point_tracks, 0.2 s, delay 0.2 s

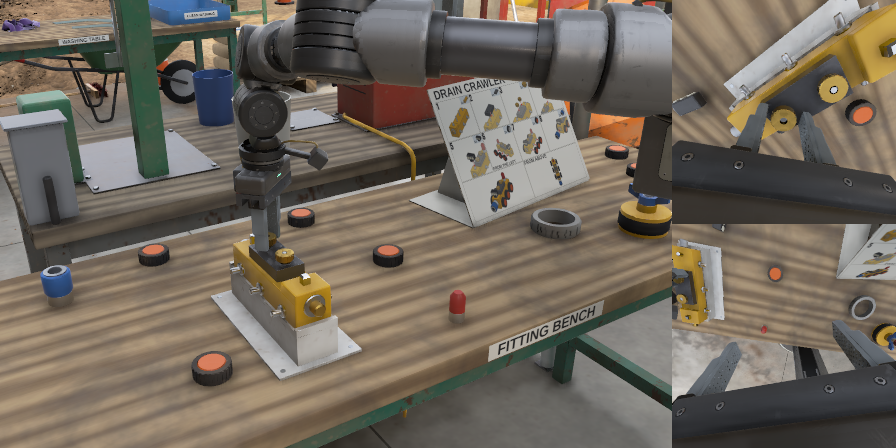R 151 -310 1126, 1 90 43, 60 -35 72, 110. L -108 20 1102, 1 91 42, -29 41 -86, 38. Base. Camera 1448, -1 -91 -42
0: (431.9, -47.6, 1.075)
1: (407.3, 38.0, 1.079)
2: (447.9, 26.0, 1.172)
10: (262.3, 164.1, 1.051)
11: (259.5, 243.4, 1.077)
12: (273.5, 227.8, 1.127)
base: (0.000, 0.000, 0.000)

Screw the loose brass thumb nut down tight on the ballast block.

0: (432.0, -47.6, 1.075)
1: (407.4, 38.0, 1.079)
2: (448.0, 26.0, 1.172)
10: (262.1, 164.0, 1.052)
11: (264.1, 238.1, 1.094)
12: (268.9, 232.7, 1.111)
